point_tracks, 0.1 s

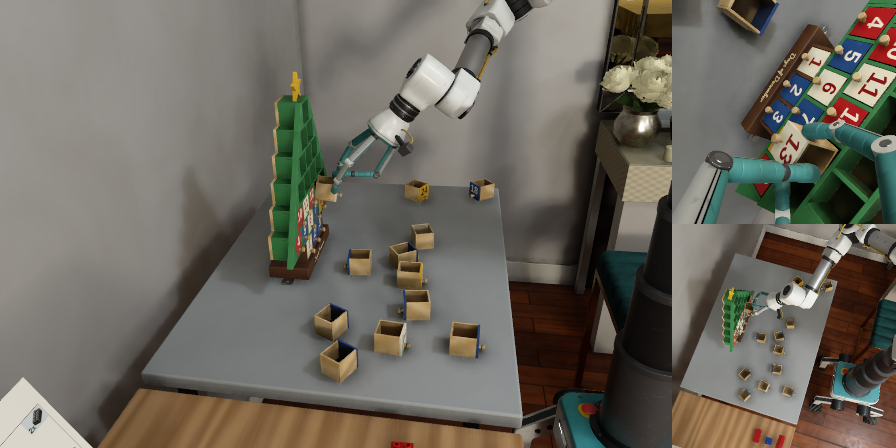R 13 -82 1242, -58 70 42, -81 -55 -21, 44, tips 0 30 179, 26 12 201, -24 12 201. Camera 653, -5 -88 -47
0: (374.1, 143.8, 1.191)
1: (352.6, 193.8, 1.248)
2: (328.8, 177.3, 1.235)
3: (0.000, 0.030, 0.179)
4: (0.026, 0.012, 0.201)
5: (-0.024, 0.012, 0.201)

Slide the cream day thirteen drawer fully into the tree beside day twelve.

0: (361.5, 139.7, 1.179)
1: (343.1, 189.8, 1.239)
2: (323.7, 178.1, 1.234)
3: (0.000, 0.029, 0.180)
4: (0.017, 0.010, 0.200)
5: (-0.016, 0.011, 0.200)
